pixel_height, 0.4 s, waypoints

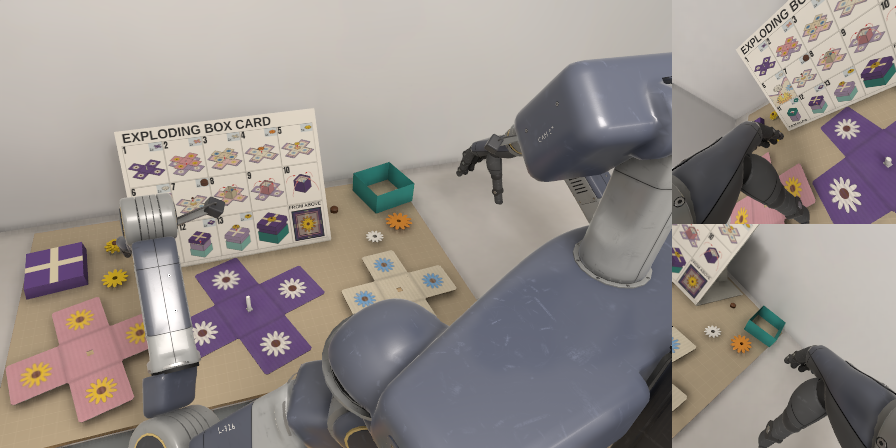R 322 644 917, 0 100 0, -48 0 87, 96, tips 15 -12 123, 21 106 124, 4 106 125, -13 107 122, -28 104 102. L -293 661 657, 0 100 0, 53 0 -85, 96, tips 15 12 123, 21 -106 124, 4 -106 125, -13 -107 122, -28 -104 102. Camera 816, 1 64 77, 100 -2 0

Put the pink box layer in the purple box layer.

R479183172 L078317115500500500500
